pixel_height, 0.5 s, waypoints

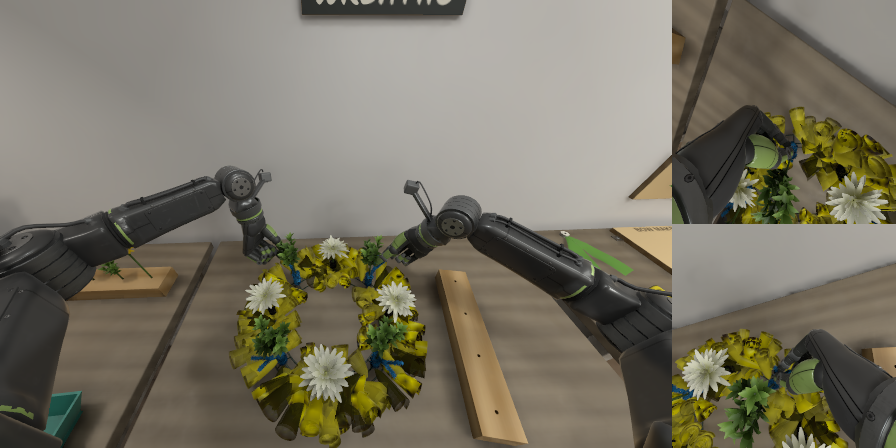R 115 450 374, -72 67 -19, 34 57 74, 0, tips 15 39 125, 16 53 126, 6 43 74, -10 40 66, -21 39 59. L -134 450 384, 71 66 -23, 65 -75 -12, 0, tips 15 -41 125, 16 -53 126, 6 -44 74, -10 -40 66, -22 -39 59. Base. Camera 543, 0 66 75, 100 0 0

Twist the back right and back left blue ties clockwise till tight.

R379259093438558483501t501508497i501491497m500500496r500500496l501501496 L284255092570566477501t501495498i501506499m500500494r500500496l501500497 B500500500
